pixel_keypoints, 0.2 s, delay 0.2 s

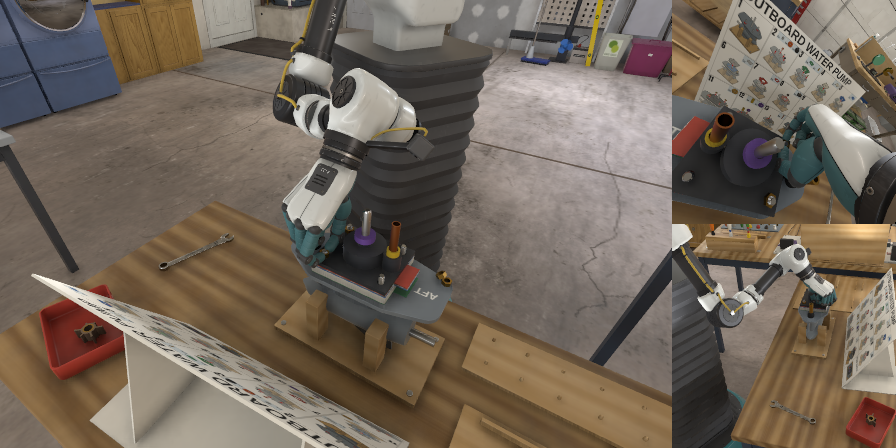R -18 49 544, -1 79 61, -61 48 -63, 1, tips 17 35 105, 19 59 108, 6 43 71, -9 40 62, -22 39 56. Base. Camera 562, 1 -79 -61

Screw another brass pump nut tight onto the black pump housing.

R485445497486540504485558490t500496500i500503499m500500502r500500501l500500501 B500500500
